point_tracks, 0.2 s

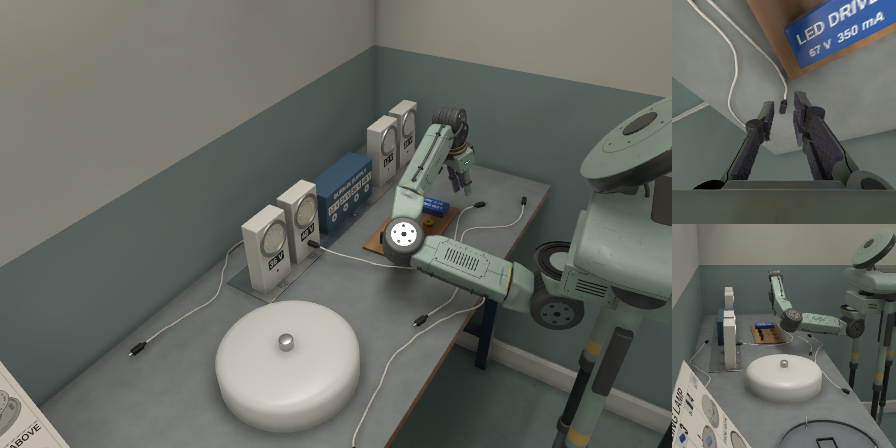R 368 -107 1589, 31 66 68, -49 -51 71, 25. Base. Camera 976, -4 -80 -60
0: (456.0, 154.8, 1.507)
1: (467.7, 189.4, 1.573)
2: (457.5, 182.3, 1.605)
base: (0.000, 0.000, 0.000)

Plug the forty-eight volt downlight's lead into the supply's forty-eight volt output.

0: (465.5, 153.0, 1.530)
1: (476.9, 188.3, 1.591)
2: (468.3, 180.8, 1.625)
